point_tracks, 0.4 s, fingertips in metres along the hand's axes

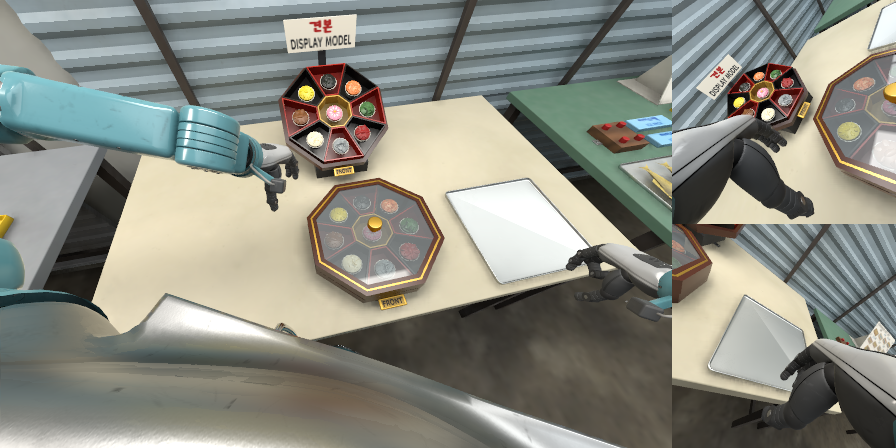R 473 110 457, 0 53 85, 24 -82 52, 29, tips 15 16 125, 15 77 126, 7 44 74. L -113 -77 508, 0 54 84, -30 80 -51, 80, tips 15 1 125, 21 -94 126, 4 -94 126. Base. Head 17 57. Camera 528, 0 -54 -84
0: (645.7, 252.8, 0.356)
1: (580.6, 291.2, 0.444)
2: (573.0, 267.5, 0.470)
3 thumb: (0.015, 0.016, 0.125)
4 index: (0.015, 0.077, 0.126)
5 middle: (0.007, 0.044, 0.074)
10: (270.0, 141.7, 0.406)
11: (272.9, 205.2, 0.482)
12: (292.0, 171.6, 0.533)
13 thumb: (0.015, 0.001, 0.125)
14 index: (0.021, -0.094, 0.126)
15 middle: (0.004, -0.094, 0.126)
base: (0.000, 0.000, 0.000)
head: (0.288, 1.000)

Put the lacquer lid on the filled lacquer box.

0: (646.0, 252.5, 0.356)
1: (580.7, 290.8, 0.445)
2: (573.3, 267.4, 0.470)
5 middle: (0.007, 0.044, 0.073)
10: (261.7, 139.2, 0.407)
11: (265.4, 202.9, 0.483)
12: (285.4, 169.6, 0.534)
15 middle: (0.004, -0.094, 0.125)
